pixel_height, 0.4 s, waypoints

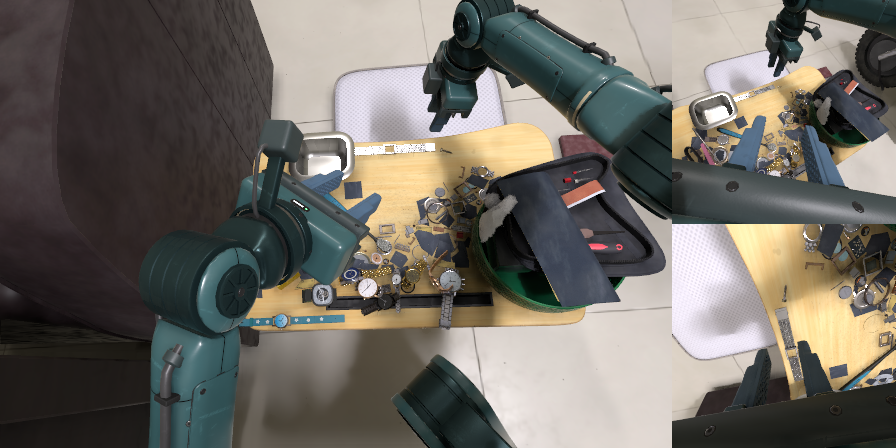R 113 621 424, -17 99 -1, 0 0 -100, 30. L -25 397 180, 45 67 59, 80 0 -60, 40. Camera 729, -10 94 34, 99 10 0

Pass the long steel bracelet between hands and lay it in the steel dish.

R431133050500500500500 L352208284
